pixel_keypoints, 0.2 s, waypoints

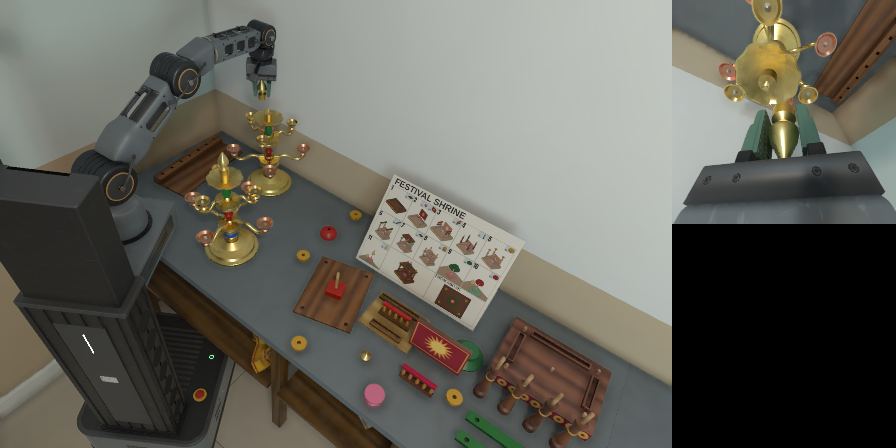R -247 -445 1475, -10 71 70, -99 -2 -12, 31. Base. Camera 1879, 9 -71 -70

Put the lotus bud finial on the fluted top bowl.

R430252500436304500424304500
